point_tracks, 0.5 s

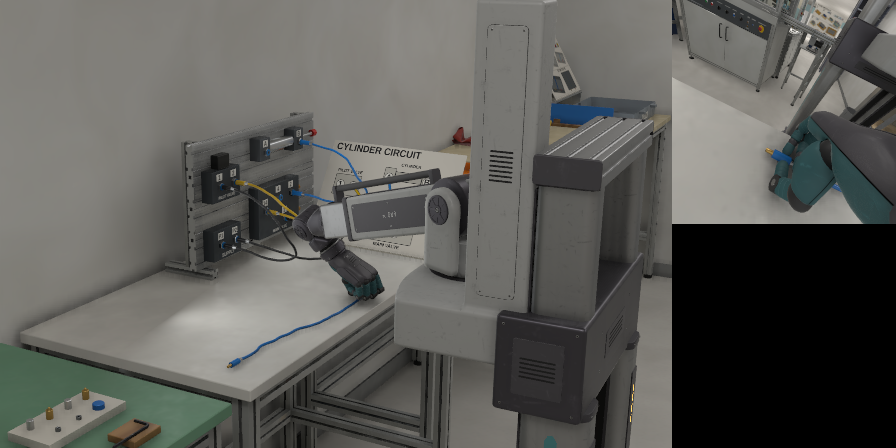R 71 181 2380, 13 87 48, 85 15 -50, 0, tips 18 34 103, 19 58 104, 6 36 87, -9 31 79, -18 32 70. Base. Camera 809, 0 -96 -27
0: (358.6, 255.8, 2.322)
1: (360.9, 297.9, 2.385)
2: (368.2, 299.4, 2.375)
3: (0.018, 0.034, 0.103)
4: (0.019, 0.058, 0.104)
5: (0.006, 0.036, 0.087)
6: (-0.009, 0.031, 0.079)
7: (-0.018, 0.032, 0.070)
base: (0.000, 0.000, 0.000)

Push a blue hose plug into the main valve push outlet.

0: (358.7, 256.7, 2.323)
1: (361.1, 298.7, 2.385)
2: (368.4, 300.2, 2.375)
3: (0.019, 0.047, 0.097)
4: (0.022, 0.046, 0.096)
5: (0.006, 0.034, 0.081)
6: (-0.009, 0.030, 0.073)
7: (-0.016, 0.031, 0.065)
